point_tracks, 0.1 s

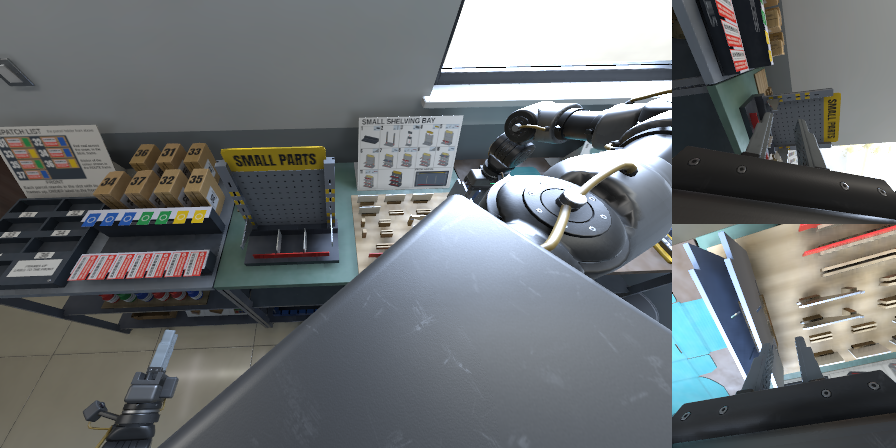R 454 -80 784, -2 55 83, -100 1 -3, 30. L -387 265 545, -2 -79 62, 36 -58 -73, 30. Base. Head -41 56. Camera 794, 0 -56 -83
0: (490.9, 172.9, 0.684)
1: (477.8, 199.1, 0.784)
2: (463.2, 199.3, 0.783)
10: (143.7, 401.8, 0.470)
11: (167.1, 334.5, 0.526)
12: (170.5, 339.3, 0.563)
base: (0.000, 0.000, 0.000)
head: (-0.714, 0.974)

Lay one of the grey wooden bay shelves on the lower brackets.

0: (498.9, 173.4, 0.703)
1: (485.8, 199.0, 0.802)
2: (471.5, 199.4, 0.801)
10: (143.7, 401.6, 0.471)
11: (167.1, 334.3, 0.527)
12: (170.5, 339.1, 0.563)
